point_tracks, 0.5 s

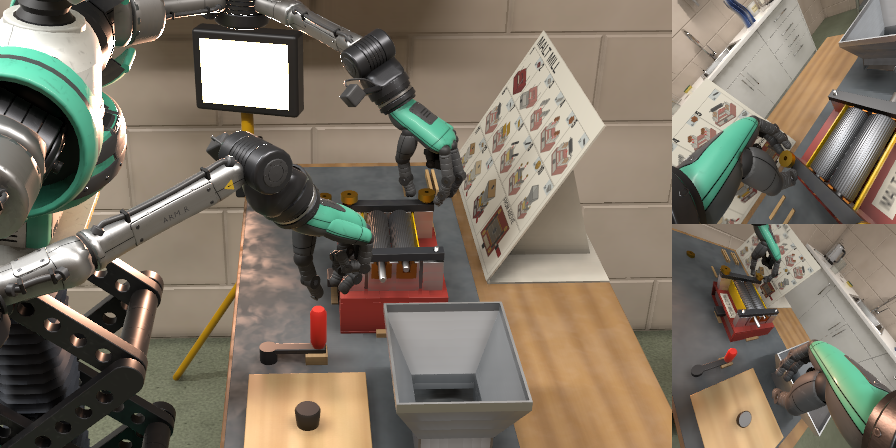R -9 71 1218, -1 87 49, 80 -29 52, 18, tips 15 31 124, 23 63 125, 6 64 125, -10 40 66, -21 39 60. L 134 -49 1545, -1 88 47, -91 -20 36, 31, tips 15 -24 124, 24 -70 126, 6 -69 125, -10 -41 66, -21 -39 60. Base. Camera 858, 0 -87 -49
0: (327.7, 192.9, 1.160)
1: (314.5, 288.1, 1.209)
2: (340.3, 277.9, 1.228)
3: (0.015, 0.031, 0.124)
4: (0.023, 0.063, 0.125)
5: (0.006, 0.064, 0.125)
6: (-0.010, 0.040, 0.066)
7: (-0.021, 0.039, 0.060)
10: (428.9, 116.1, 1.489)
11: (408.8, 187.4, 1.554)
12: (440.8, 193.8, 1.536)
13: (0.015, -0.024, 0.124)
14: (0.024, -0.070, 0.126)
15: (0.006, -0.069, 0.125)
16: (-0.010, -0.041, 0.066)
17: (-0.021, -0.039, 0.060)
base: (0.000, 0.000, 0.000)

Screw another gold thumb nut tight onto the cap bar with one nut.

0: (327.8, 192.8, 1.160)
1: (314.4, 288.1, 1.208)
2: (340.6, 277.8, 1.228)
7: (-0.022, 0.039, 0.060)
10: (429.5, 116.4, 1.488)
11: (416.0, 195.0, 1.533)
12: (435.1, 186.7, 1.558)
13: (0.015, -0.029, 0.124)
14: (0.024, -0.064, 0.126)
15: (0.006, -0.065, 0.125)
16: (-0.010, -0.040, 0.066)
